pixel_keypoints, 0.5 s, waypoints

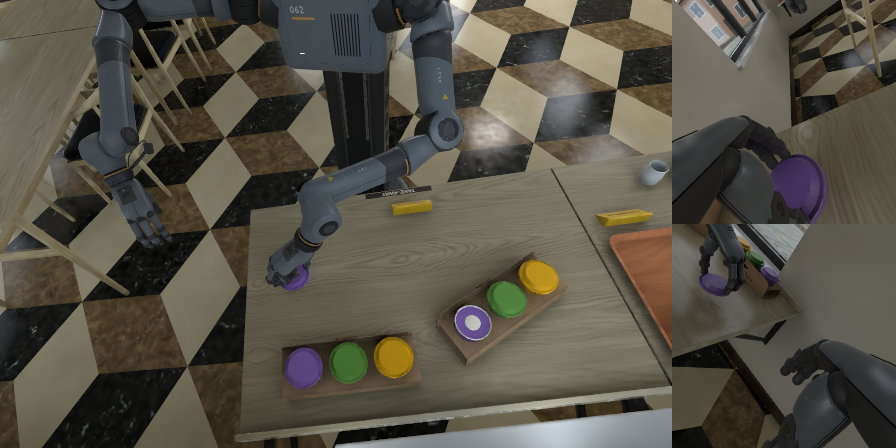R -459 0 941, 12 54 83, 42 73 -53, 88, tips 17 -6 124, 28 99 124, 6 99 125, -17 99 121. L -112 122 920, 9 55 83, 90 -41 17, 59, tips 17 -9 124, 27 -84 125, 6 -84 124, -13 -41 60. Base. Camera 881, -11 -54 -83

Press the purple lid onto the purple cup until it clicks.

R298457500322478498328520502t500500500i500500500m500500501r500500500 L505523316522554340497575337t501493500i500503500m500503500r500500500 B500500500
